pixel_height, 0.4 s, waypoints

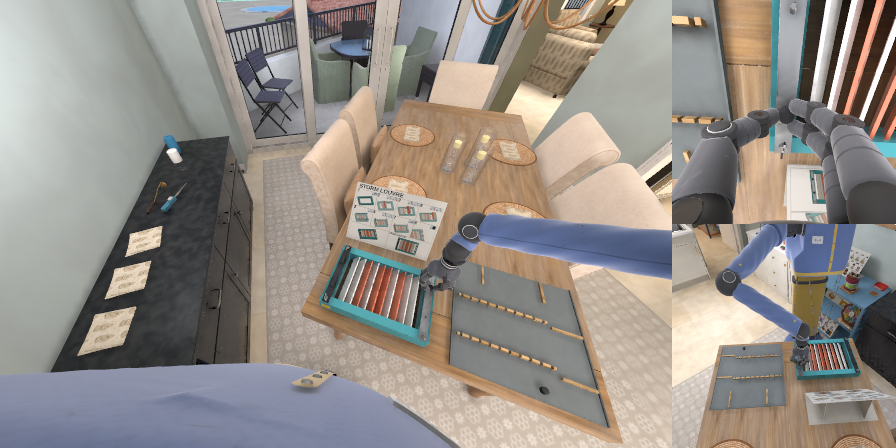R 391 874 416, 0 100 -1, -93 0 37, 10, tips 0 -17 176, 15 16 178, -15 15 178. Base. Camera 975, 0 76 65, 100 1 0

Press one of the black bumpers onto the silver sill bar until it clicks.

R431285098500500500490t500506498i500495498m500495498 B500500500
